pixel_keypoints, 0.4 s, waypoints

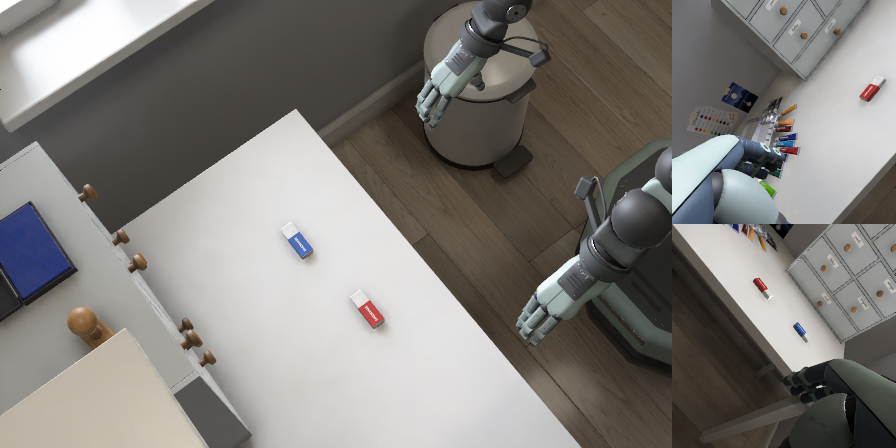R 188 -189 1517, 8 38 92, -80 57 -17, 81, tips 13 -10 103, 18 89 104, 3 90 105, -11 90 102. L 285 106 1271, 8 38 92, 80 -57 17, 81, tips 13 10 103, 18 -89 104, 3 -89 105, -11 -90 102. Camera 1436, -8 -38 -92

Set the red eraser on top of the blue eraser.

R620267511641301511593352511 L724581514741593513683658513
